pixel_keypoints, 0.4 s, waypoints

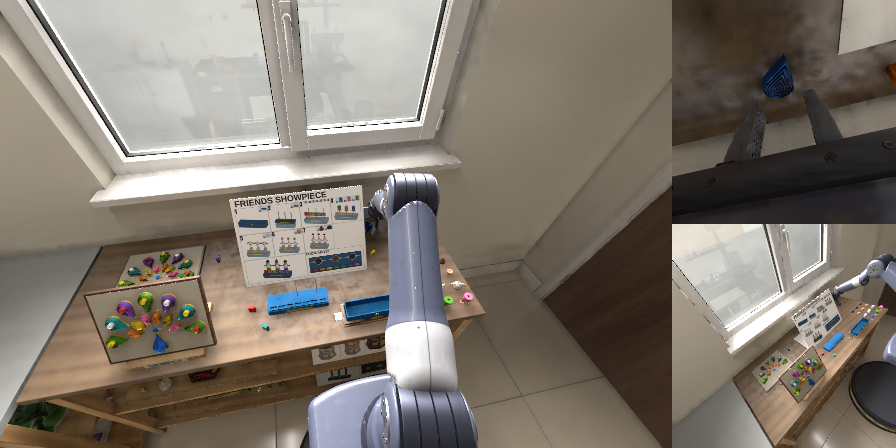R 133 -14 1065, -11 26 96, -98 15 -15, 42. Base. Camera 785, 0 -71 -71

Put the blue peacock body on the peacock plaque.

R539486515539497513524500513 B500500500
